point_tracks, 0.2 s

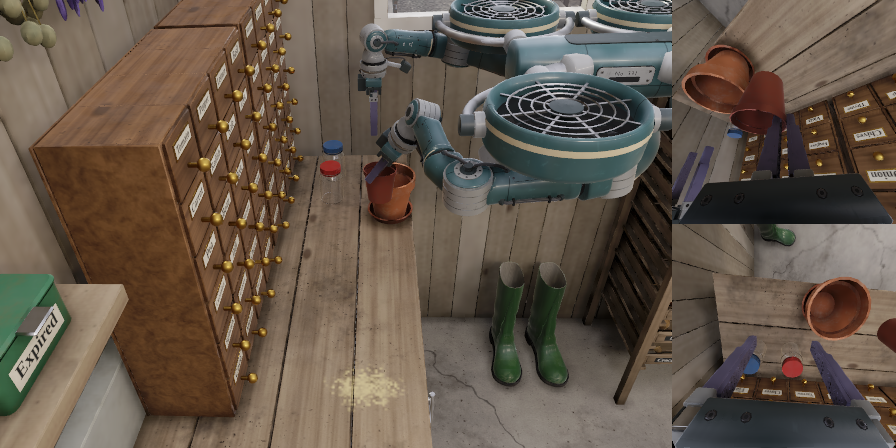R 103 -273 1469, 5 80 60, -6 60 -79, 80. L 85 -112 1272, -39 46 80, -57 56 -60, 7. Camera 894, -5 -80 -60
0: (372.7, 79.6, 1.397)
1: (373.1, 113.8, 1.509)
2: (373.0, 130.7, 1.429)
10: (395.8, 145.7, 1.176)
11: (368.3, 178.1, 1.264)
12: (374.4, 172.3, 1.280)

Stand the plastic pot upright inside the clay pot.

0: (372.6, 79.5, 1.397)
1: (373.1, 113.7, 1.509)
2: (373.0, 130.6, 1.429)
10: (398.2, 131.5, 1.214)
11: (372.8, 162.7, 1.306)
12: (379.3, 157.9, 1.320)
